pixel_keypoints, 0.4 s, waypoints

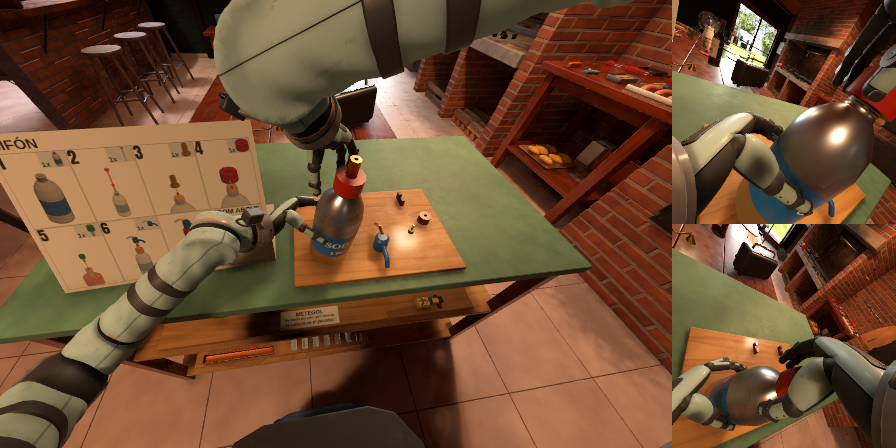R -8 -74 367, -3 65 76, 60 -59 53, 57, tips 13 5 104, 20 73 105, 5 75 105. L -21 -10 456, 94 25 23, -3 73 -68, 77, tips 6 10 102, 19 -78 107, 3 -80 106. Base. Camera 464, 4 -65 -76

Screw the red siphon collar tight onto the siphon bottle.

R497312501487450494502412505t500500500i500500500m500499500 L430467500488514512490472489t503470502i499522499m501511500
